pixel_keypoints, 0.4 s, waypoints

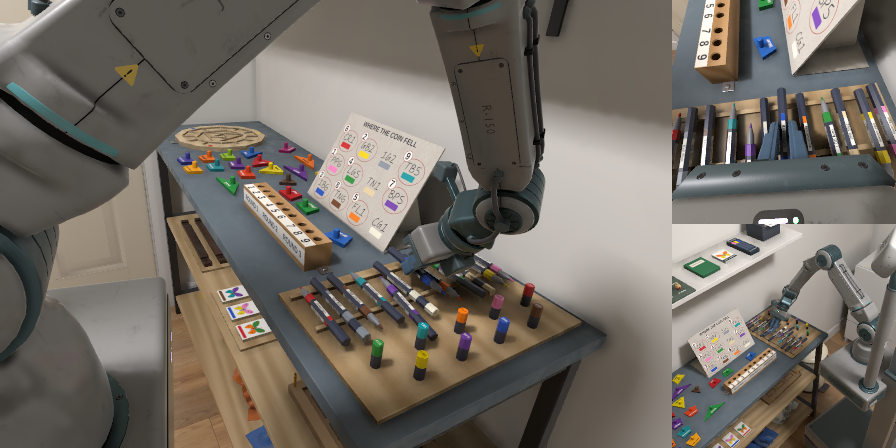R 125 66 679, -33 44 84, 89 -16 44, 12. Base. Camera 391, 7 -90 -43

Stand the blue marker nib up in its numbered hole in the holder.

R567406579537497536545492532 B500500500
